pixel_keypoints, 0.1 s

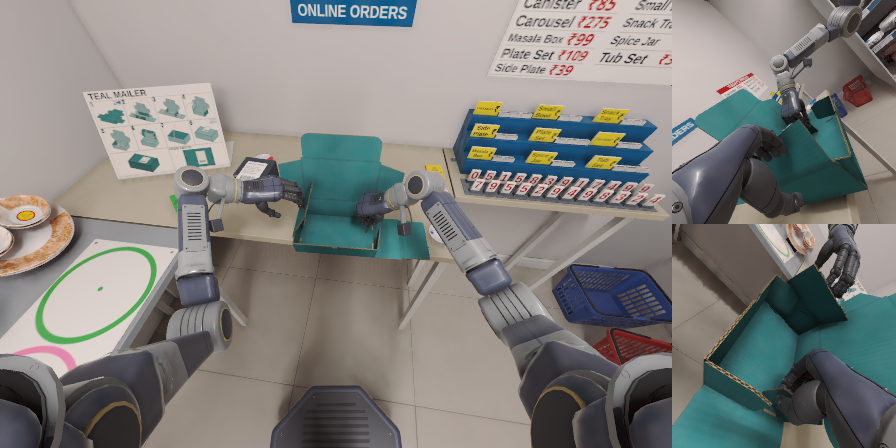R 99 -4 750, 5 44 90, -97 -18 15, 0, tips 14 39 123, 17 52 122, 5 50 125, -12 51 120, -28 53 109. L -132 -41 678, 39 36 84, -89 40 24, 59, tips 15 -9 124, 21 -82 125, 4 -84 125, -13 -85 121, -28 -87 110. Base. Head 0 50. Camera 1470, 0 -64 -77

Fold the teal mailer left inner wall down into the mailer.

R534469507534500506528498506t500521491i503486493m500490495r500500500l500501500 L426452528445489524469467508t500499500i500495500m500500500l500501500 B500500500
